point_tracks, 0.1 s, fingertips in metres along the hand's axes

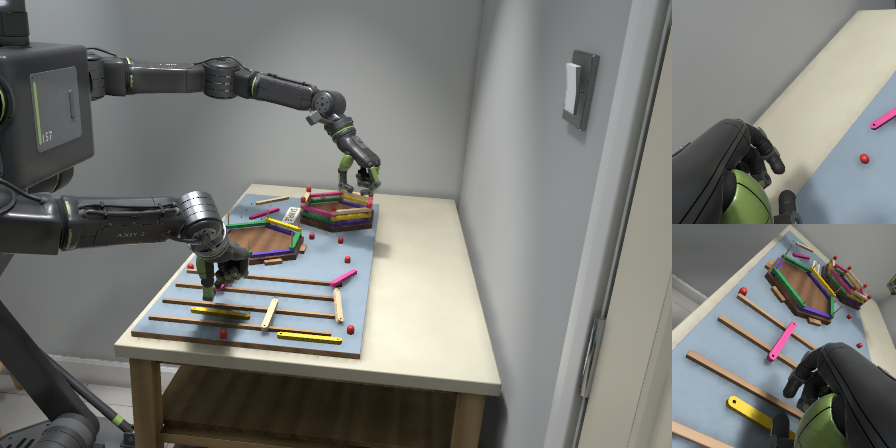R -215 127 1118, -4 91 40, 18 -39 90, 8, tips 17 31 107, 18 64 108, 7 44 74, -10 40 66, -22 39 60. L 48 -65 1434, -11 97 24, -88 -20 43, 8, tips 17 -30 107, 18 -64 108, 6 -44 74, -10 -40 66, -21 -39 60. Base. Camera 557, 5 -94 -34
0: (213.1, 232.9, 1.070)
1: (212.8, 297.4, 1.105)
2: (218.3, 289.7, 1.131)
3 thumb: (0.017, 0.031, 0.107)
4 index: (0.018, 0.064, 0.108)
5 middle: (0.007, 0.044, 0.074)
6 ring: (-0.010, 0.040, 0.066)
7 little: (-0.022, 0.039, 0.060)
10: (361.9, 142.9, 1.406)
11: (350.4, 193.6, 1.440)
12: (361.3, 195.9, 1.428)
13 thumb: (0.017, -0.030, 0.107)
14 index: (0.018, -0.064, 0.108)
15 middle: (0.006, -0.044, 0.074)
16 ring: (-0.010, -0.040, 0.066)
17 little: (-0.021, -0.039, 0.060)
base: (0.000, 0.000, 0.000)

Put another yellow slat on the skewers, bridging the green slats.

0: (213.0, 235.6, 1.069)
1: (212.8, 299.9, 1.105)
2: (218.2, 292.3, 1.130)
3 thumb: (0.018, 0.030, 0.106)
6 ring: (-0.010, 0.041, 0.066)
7 little: (-0.021, 0.039, 0.060)
10: (361.8, 142.8, 1.406)
11: (350.3, 193.5, 1.441)
12: (361.3, 195.8, 1.428)
14 index: (0.018, -0.063, 0.108)
15 middle: (0.007, -0.043, 0.074)
17 little: (-0.022, -0.039, 0.059)
